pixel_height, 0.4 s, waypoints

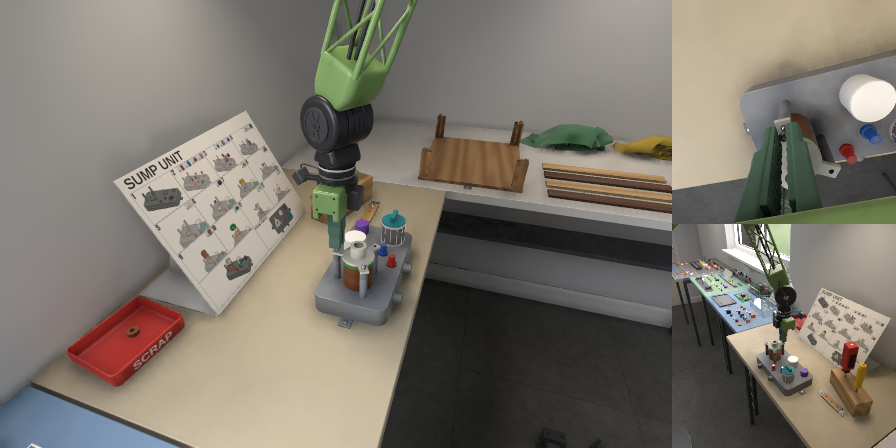R -6 434 605, -2 100 -3, 34 4 94, 8. Camera 546, -1 53 85, 100 2 0

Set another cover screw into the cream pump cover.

R336250104500500500492
